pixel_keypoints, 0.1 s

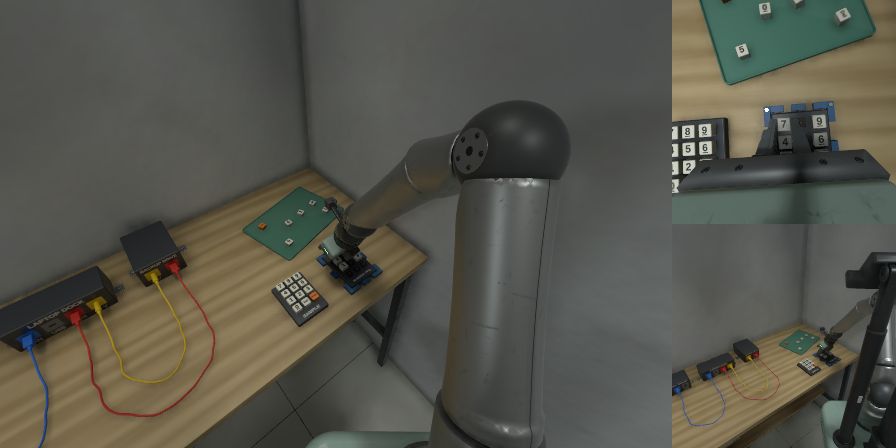R -9 80 835, -27 40 87, 77 -45 45, 18. Base. Head 0 45. Camera 682, 0 -71 -71

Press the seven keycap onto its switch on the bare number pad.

R509518500493546505498540495 B500500500 E501499
